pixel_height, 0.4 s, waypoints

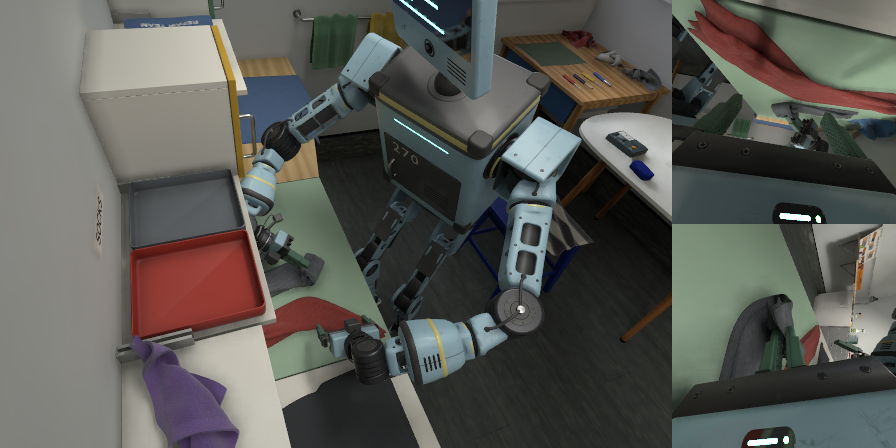R 0 976 689, 85 48 -20, 46 -88 -12, 7. L 107 933 479, -20 67 72, -96 0 -26, 110. Base. Camera 1012, 7 75 66, 100 -10 0

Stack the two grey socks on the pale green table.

R302263034501485503515 L341324079 B500500500
